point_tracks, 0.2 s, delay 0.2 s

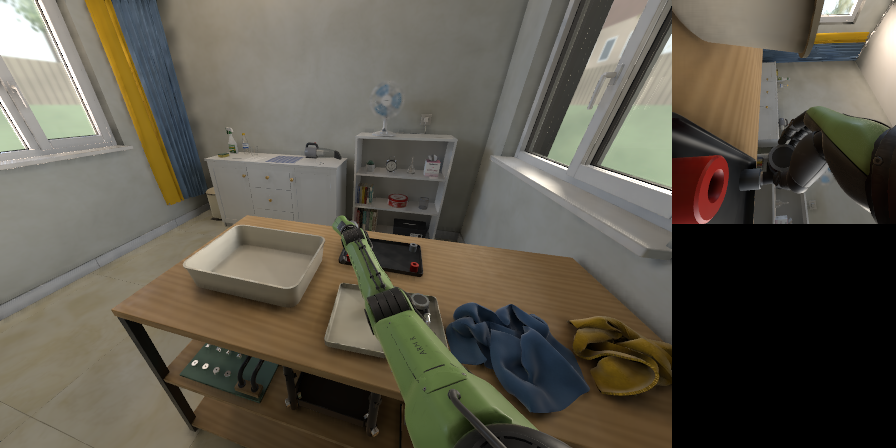R 51 25 936, 40 11 91, -72 -58 38, 42, tips 11 21 123, 24 77 126, 5 79 125, -10 43 56. Base. Head -35 28. Camera 1284, 0 -89 -46
0: (335.9, 226.3, 0.827)
1: (352.9, 233.5, 0.925)
2: (341.7, 224.7, 0.948)
3: (0.011, 0.021, 0.123)
4: (0.024, 0.077, 0.126)
5: (0.005, 0.079, 0.125)
6: (-0.010, 0.043, 0.056)
base: (0.000, 0.000, 0.000)
head: (-0.609, 0.486)

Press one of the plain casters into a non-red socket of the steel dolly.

0: (335.9, 224.8, 0.824)
1: (351.6, 231.1, 0.925)
2: (343.1, 224.4, 0.943)
3: (0.019, 0.061, 0.107)
4: (0.021, 0.052, 0.120)
5: (0.005, 0.055, 0.117)
